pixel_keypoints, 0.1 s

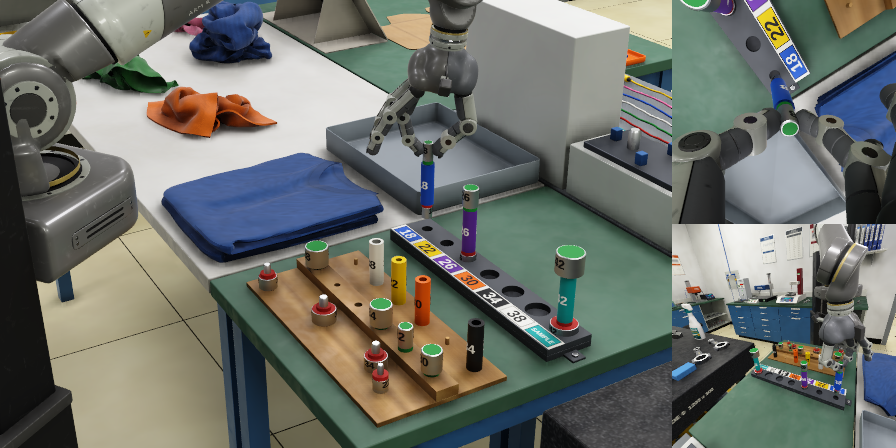R 159 -132 1758, -10 87 48, -99 -14 5, 10, tips 0 -14 172, 30 94 176, 0 19 178, -30 94 176. Base. Camera 879, -2 -89 -46

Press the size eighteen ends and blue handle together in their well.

R604283501599385501588382501t500533481i500500500m500444460r500500500
